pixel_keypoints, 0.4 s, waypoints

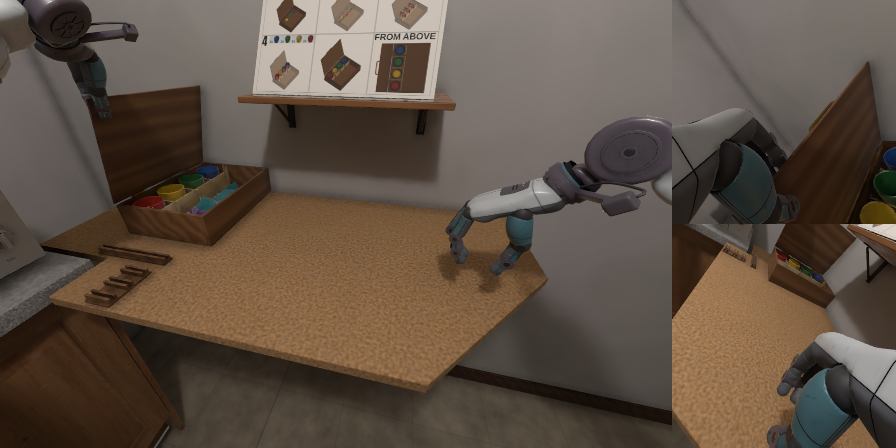R 269 66 502, 0 85 53, -80 -32 51, 40, tips 21 28 153, 30 88 155, 6 88 154. L -528 -265 602, -24 65 72, 60 68 -42, 27, tips 22 -35 153, 30 -82 155, 6 -82 154. Base. Head 10 32. Camera 1325, 0 -85 -52

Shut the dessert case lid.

R661465500t500500500i500500500m500500500 L260250475287344496281320495t500502500i500498500m500498500 E499500
